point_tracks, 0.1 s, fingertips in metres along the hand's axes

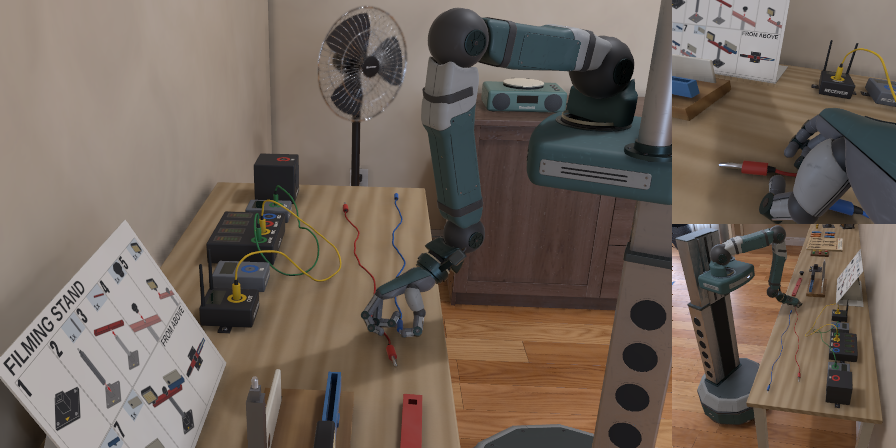R 100 206 1305, -11 97 -22, -98 -7 16, 16, tips 18 25 106, 17 69 107, 7 44 74. Base. Camera 698, 1 -93 -38
0: (397.1, 272.0, 1.332)
1: (401.3, 339.0, 1.302)
2: (381.0, 337.0, 1.308)
3 thumb: (0.018, 0.025, 0.106)
4 index: (0.017, 0.069, 0.107)
5 middle: (0.007, 0.044, 0.074)
base: (0.000, 0.000, 0.000)

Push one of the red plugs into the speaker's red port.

0: (394.8, 281.1, 1.316)
1: (400.4, 349.1, 1.286)
2: (379.8, 347.4, 1.291)
3 thumb: (0.017, 0.025, 0.106)
